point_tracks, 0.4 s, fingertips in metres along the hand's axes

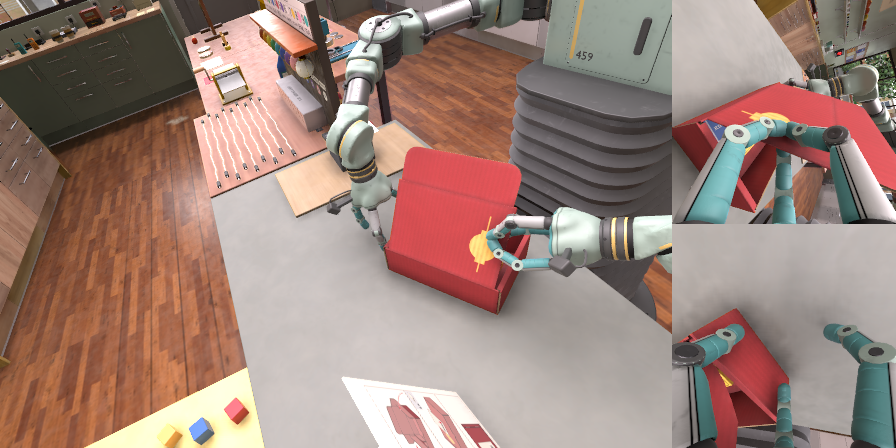R 113 9 841, 36 74 57, 14 -65 75, 99, tips 0 -58 146, 50 29 147, -50 29 147. L 268 26 616, -73 3 69, -56 -62 -56, 2, tips 0 8 143, 7 0 142, -10 -6 144. Base. Camera 650, -23 -70 -68
0: (367.8, 185.3, 0.773)
1: (383.1, 244.8, 0.797)
2: (384.9, 210.7, 0.886)
3 thumb: (0.000, -0.058, 0.146)
4 index: (0.050, 0.029, 0.147)
5 middle: (-0.050, 0.029, 0.147)
10: (577.8, 237.9, 0.534)
11: (491.6, 234.4, 0.610)
12: (495.7, 242.0, 0.623)
13 thumb: (0.000, 0.008, 0.143)
14 index: (0.007, 0.000, 0.142)
15 middle: (-0.010, -0.006, 0.144)
base: (0.000, 0.000, 0.000)

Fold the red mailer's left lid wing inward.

0: (369.6, 187.7, 0.765)
1: (384.6, 247.9, 0.788)
2: (386.9, 212.9, 0.878)
3 thumb: (0.000, -0.058, 0.147)
10: (580.2, 238.6, 0.537)
11: (493.6, 234.2, 0.611)
12: (497.2, 243.5, 0.623)
13 thumb: (0.000, 0.010, 0.142)
14 index: (0.008, 0.000, 0.141)
15 middle: (-0.011, -0.007, 0.143)
